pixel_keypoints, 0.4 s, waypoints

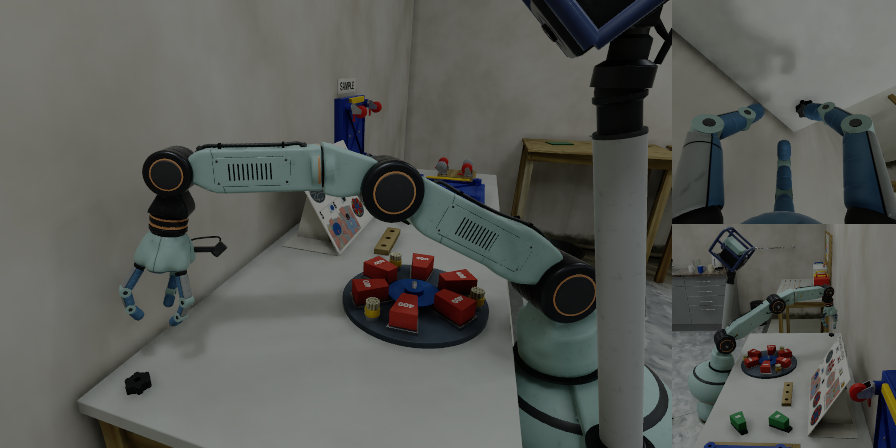R -308 151 685, -21 94 28, 2 29 -96, 52, tips 0 -34 147, 30 17 147, -29 17 147. Base. Camera 499, 0 -93 -36

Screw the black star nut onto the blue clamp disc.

R331533500334610504316643496t500500500i500500500m499501500 B501552500
